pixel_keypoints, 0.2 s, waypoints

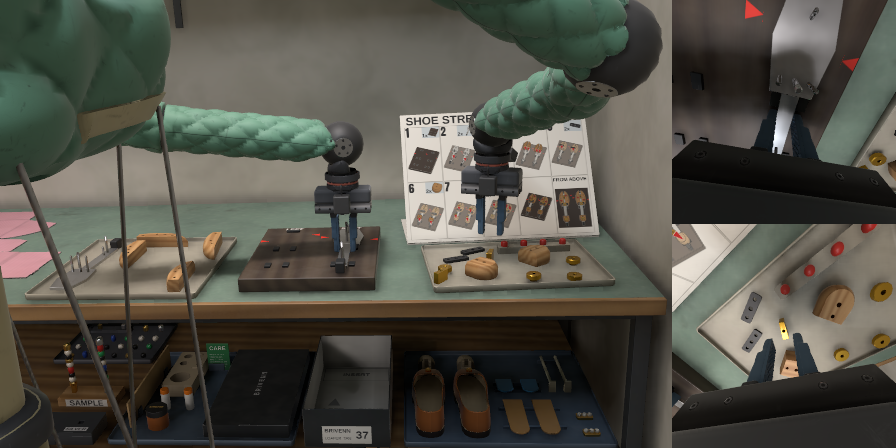R 309 8 1415, 5 95 29, 92 7 -39, 26. L 19 43 1449, 4 96 28, 100 -2 -10, 21. Base. Camera 507, -5 -96 -29

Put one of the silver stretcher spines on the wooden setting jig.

R654417500641503500664506500 L506447500513532501503532500 B500500500
